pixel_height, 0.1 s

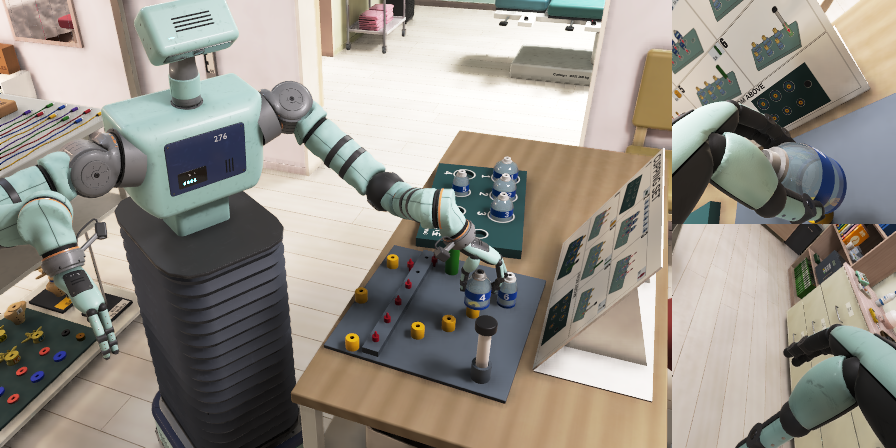R -405 694 791, 0 100 0, 59 0 -81, 81, tips 13 -10 103, 18 89 104, 3 90 105. L 267 809 1033, 0 100 0, -100 0 2, 45, tips 12 -2 105, 20 -59 105, 5 -60 105. Base. Camera 925, -2 53 85, 100 3 0

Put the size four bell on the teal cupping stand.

L483259159501500500485t501487500i499508498m500504499 B500500500
